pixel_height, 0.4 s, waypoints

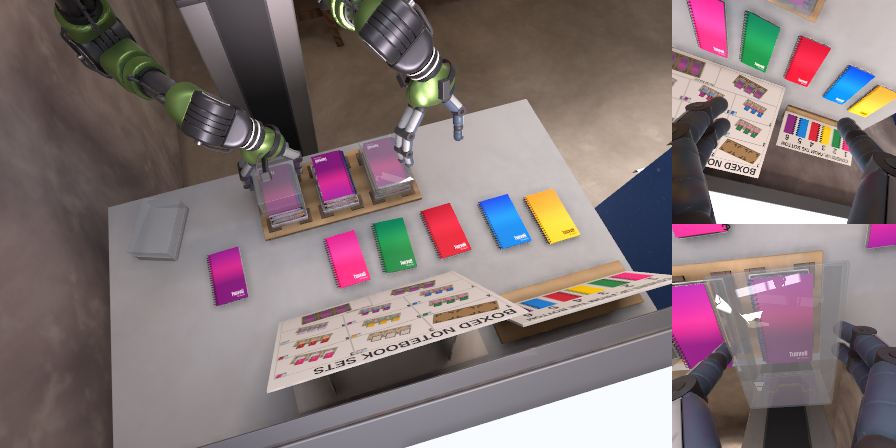R -183 738 450, 0 100 0, -96 0 -26, 94, tips 0 -56 146, 12 55 147, -12 55 147. L 150 620 436, 13 88 -45, 87 12 47, 107, tips 0 62 145, 12 -62 147, -12 -62 147. Base. Camera 881, -5 91 40, 100 6 0

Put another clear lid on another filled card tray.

R277183106501501499485t500512501i500491500m500489501 L431144261t500500500i500500500m500500500 B500500500
